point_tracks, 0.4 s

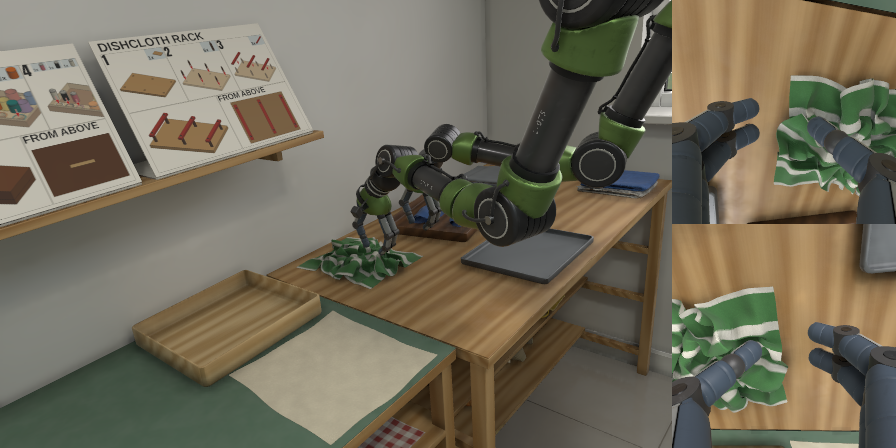R 224 -8 1410, 7 91 40, 71 24 -66, 37, tips 0 -27 145, 12 27 146, -12 28 146. L 96 51 1299, 6 91 40, -75 -22 63, 39, tips 0 28 145, 12 -28 146, -12 -27 146. Base. Camera 635, -12 -93 -35
0: (418.4, 177.4, 1.362)
1: (410.1, 217.4, 1.429)
2: (427.4, 222.4, 1.391)
3: (0.000, -0.027, 0.145)
4: (0.012, 0.027, 0.146)
5: (-0.012, 0.028, 0.146)
10: (372.5, 198.2, 1.251)
11: (364.8, 240.7, 1.317)
12: (383.6, 246.6, 1.280)
13: (0.000, 0.028, 0.145)
14: (0.012, -0.028, 0.146)
15: (-0.012, -0.027, 0.146)
base: (0.000, 0.000, 0.000)

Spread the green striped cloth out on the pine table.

0: (408.5, 188.1, 1.406)
1: (402.6, 227.4, 1.469)
2: (419.0, 231.4, 1.431)
3: (0.000, -0.028, 0.145)
4: (0.012, 0.026, 0.147)
5: (-0.012, 0.026, 0.147)
10: (362.4, 209.5, 1.292)
11: (357.5, 251.7, 1.353)
12: (374.6, 255.9, 1.320)
13: (0.000, 0.027, 0.145)
14: (0.012, -0.026, 0.147)
15: (-0.012, -0.026, 0.147)
